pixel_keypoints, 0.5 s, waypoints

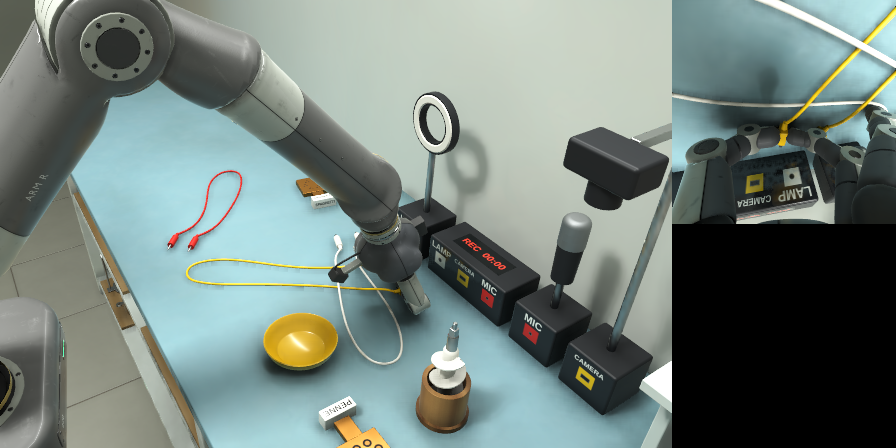R 118 112 1032, 28 59 76, -40 -64 65, 5, tips 0 -16 157, 30 110 168, 0 12 159, -30 110 168. Base. Camera 689, 0 -82 -57

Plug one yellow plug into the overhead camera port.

R566549485581612490574600486t500502499i500496502m500495499r500495504 B500500500
